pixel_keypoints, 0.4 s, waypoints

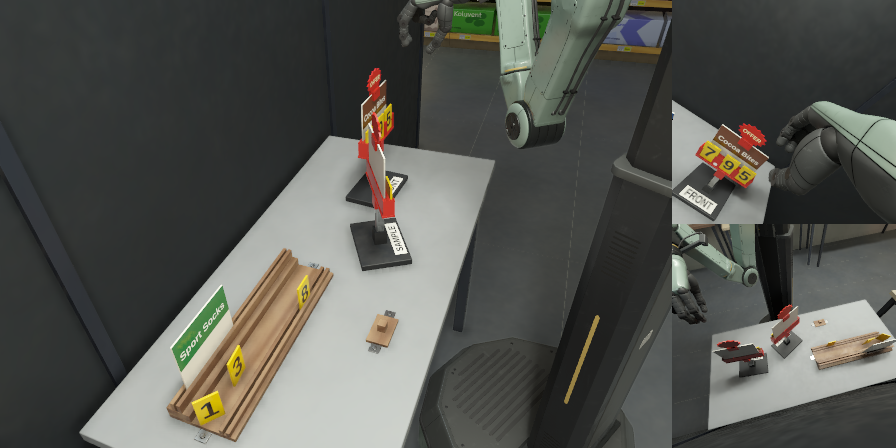R 198 -432 1232, -19 68 70, -89 -42 16, 39, tips 19 27 149, 31 85 150, 9 85 150, -14 49 79. Base. Camera 843, -6 -79 -62

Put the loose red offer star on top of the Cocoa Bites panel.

done
